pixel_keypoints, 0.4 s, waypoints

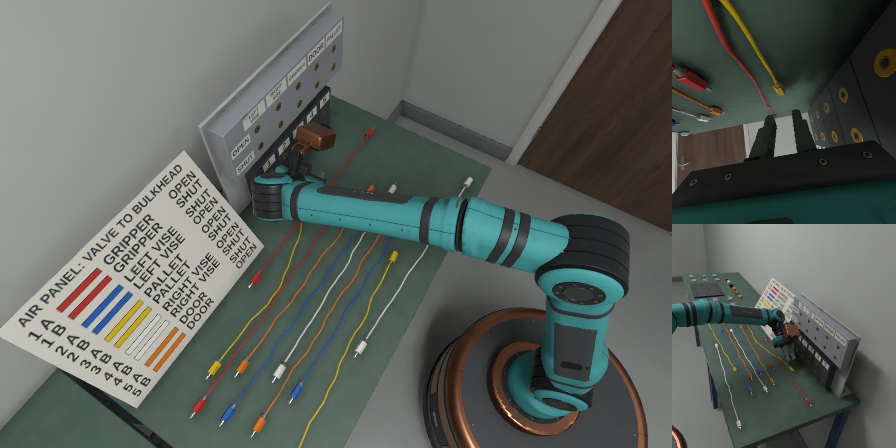R -54 -125 1024, 32 -32 89, -91 -38 19, 23. Camera 897, 2 -49 -87

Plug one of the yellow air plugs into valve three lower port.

R462457549487440542472432541
